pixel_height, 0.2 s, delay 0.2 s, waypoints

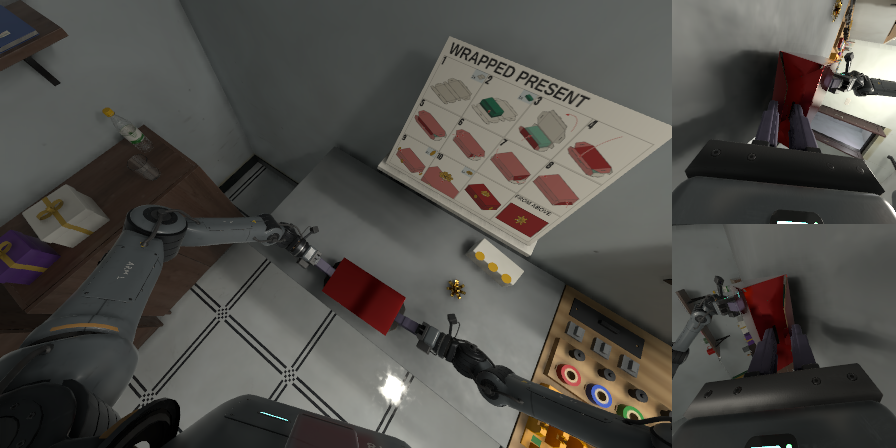R 211 826 -1, -74 46 49, 38 89 -26, 24. L -23 826 158, 74 46 -50, 38 -89 -26, 19. Base. Camera 890, 0 92 38, 100 0 0

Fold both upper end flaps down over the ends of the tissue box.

R398317079510500514493 L330271078490500486497 B500501500
